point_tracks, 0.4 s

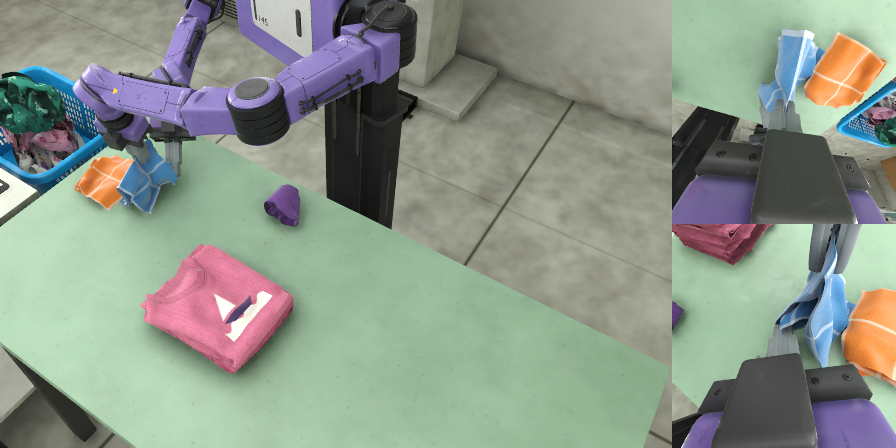R -368 -121 1411, 4 100 -9, -100 4 -2, 2. L -416 -147 1326, 8 49 87, -93 -27 24, 3. Base. Camera 1835, 0 -65 -76
0: (171.8, 117.9, 1.421)
1: (177.8, 169.6, 1.411)
2: (168.1, 170.0, 1.411)
10: (118.2, 118.5, 1.222)
11: (135.4, 152.7, 1.329)
12: (144.7, 155.4, 1.323)
base: (0.000, 0.000, 0.000)

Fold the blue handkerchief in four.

0: (171.3, 117.1, 1.418)
1: (179.9, 168.9, 1.410)
2: (165.8, 169.5, 1.409)
10: (119.1, 118.8, 1.220)
11: (136.0, 153.2, 1.326)
12: (144.8, 155.7, 1.321)
